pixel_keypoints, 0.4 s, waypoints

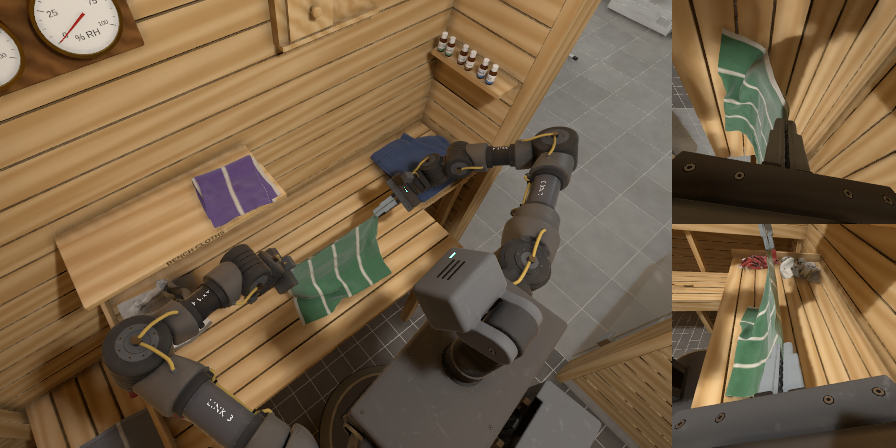R 129 -37 1166, -78 59 21, -57 -80 15, 2. L -133 126 1051, 15 9 98, -57 -80 16, 2. Base. Camera 1189, 2 -53 -85

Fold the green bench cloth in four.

R563447545533484546528471544 L434568554443557548446562551 B500500500
